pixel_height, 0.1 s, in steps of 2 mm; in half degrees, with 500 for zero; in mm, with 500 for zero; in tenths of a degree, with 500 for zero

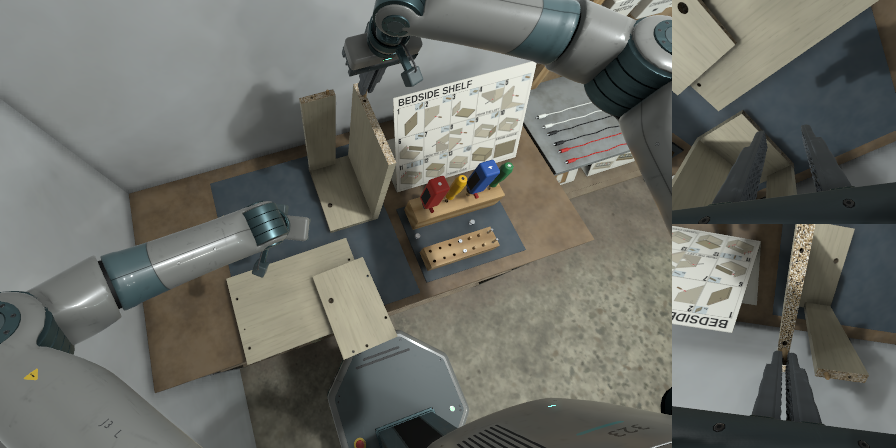R 68 578 534, -10 95 29, -95 0 -32, 6. L -113 776 282, 4 94 34, -99 0 11, 45. Base. Camera 1810, 0 94 35, 100 0 0

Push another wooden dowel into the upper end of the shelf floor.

R365090609500500500494 L288225517
